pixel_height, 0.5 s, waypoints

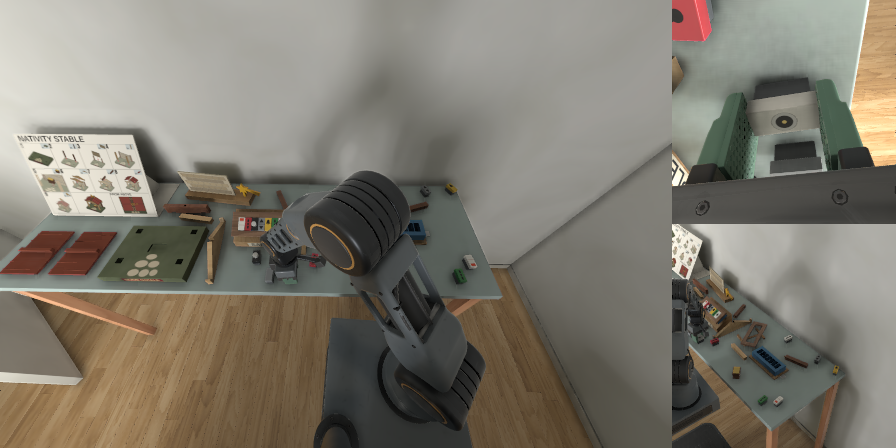R -141 656 309, 1 100 -1, 7 -1 -100, 43. Base. Head 4 52. Camera 690, 0 79 61, 100 0 0

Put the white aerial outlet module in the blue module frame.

R292262089500500500490
